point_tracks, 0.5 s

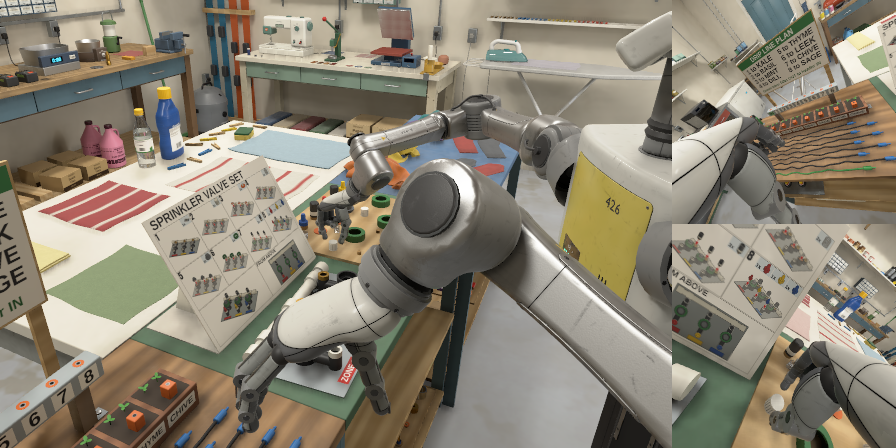R -8 34 1419, -1 89 45, -84 -25 48, 19, tips 15 26 134, 16 75 136, 7 47 80, -11 44 71. L -17 170 518, 0 89 46, 100 -1 3, 104, tips 9 10 133, 25 -112 135, 7 -113 135, -11 -113 131. Base. Camera 1567, 1 -89 -46
0: (332.0, 194.7, 1.364)
1: (338.0, 237.8, 1.410)
2: (325.7, 234.0, 1.428)
3: (0.015, 0.026, 0.134)
4: (0.016, 0.075, 0.136)
5: (0.007, 0.047, 0.080)
6: (-0.011, 0.044, 0.071)
10: (315.7, 295.3, 0.463)
11: (380.6, 395.9, 0.520)
12: (253.4, 399.0, 0.516)
13: (0.009, 0.010, 0.133)
14: (0.025, -0.112, 0.135)
15: (0.007, -0.113, 0.135)
16: (-0.011, -0.113, 0.131)
base: (0.000, 0.000, 0.000)

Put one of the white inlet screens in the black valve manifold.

0: (332.1, 198.0, 1.369)
1: (337.1, 240.6, 1.415)
2: (326.7, 237.3, 1.431)
3: (0.016, 0.031, 0.134)
4: (0.016, 0.069, 0.135)
5: (0.007, 0.047, 0.079)
10: (316.0, 295.3, 0.463)
11: (380.7, 395.8, 0.520)
12: (253.6, 398.9, 0.516)
